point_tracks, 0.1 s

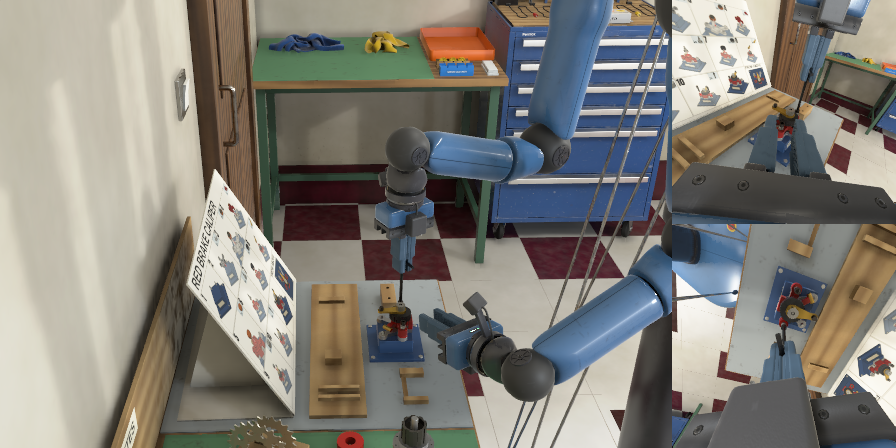R 120 71 1411, 0 88 47, -87 24 -44, 4. L 162 162 1301, -51 -24 83, 86 -25 45, 20. Base. Camera 881, -1 -88 -47
0: (403.9, 203.0, 1.355)
1: (406.7, 260.6, 1.416)
2: (395.6, 264.0, 1.406)
10: (479.4, 347.0, 1.201)
11: (441.4, 316.4, 1.309)
12: (422.4, 323.6, 1.292)
base: (0.000, 0.000, 0.000)

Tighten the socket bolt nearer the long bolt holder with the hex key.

0: (403.8, 203.0, 1.355)
1: (406.9, 262.2, 1.412)
2: (395.9, 262.6, 1.411)
10: (479.4, 346.9, 1.201)
11: (441.4, 316.4, 1.309)
12: (422.4, 323.6, 1.292)
